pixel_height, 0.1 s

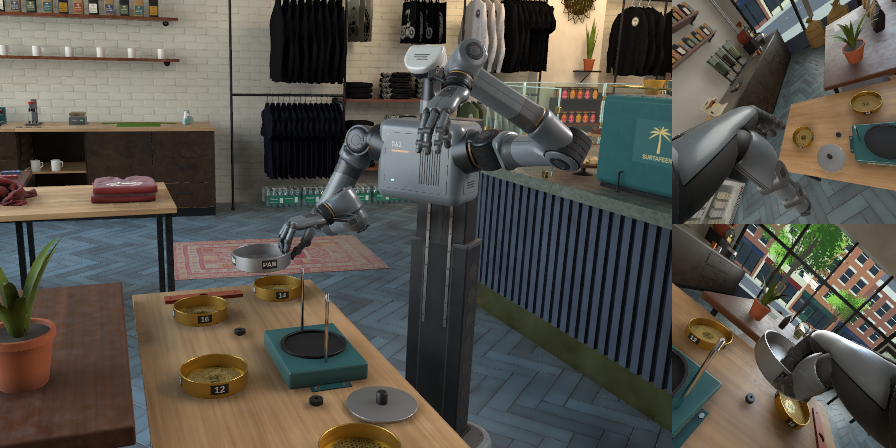R -115 514 1774, -37 92 -16, -83 -40 -39, 0, tips 17 42 123, 24 57 124, 6 53 124, -13 57 121. L 229 172 1492, 0 100 0, 58 0 82, 96, tips 17 13 122, 29 -106 123, 6 -107 125, -18 -107 121. Base. Camera 746, 0 23 97, 100 -2 0

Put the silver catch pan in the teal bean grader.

R288249255499493501500t505533482i498478489m500491494r501493497 L435144574 B500500500
